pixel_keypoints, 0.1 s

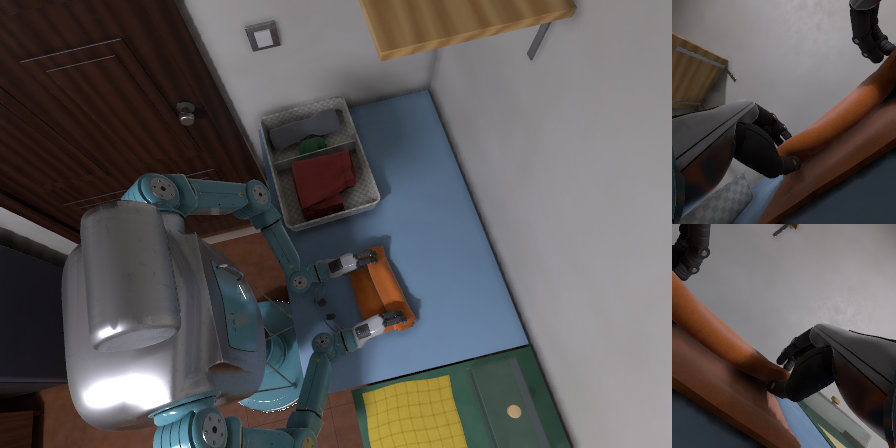R 175 277 1175, 81 -4 59, 50 -48 -72, 27, tips 15 26 125, 21 68 125, 4 67 125. L 105 117 1244, 80 -5 59, -50 49 72, 27, tips 15 -26 124, 21 -68 125, 4 -68 125. Base. Camera 2044, -7 -37 -93

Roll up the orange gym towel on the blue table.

R525653499553644496561638502t500501500i500498501m500500500 L500563499527560496534552502t501495500i500500500m501500500 B500500500
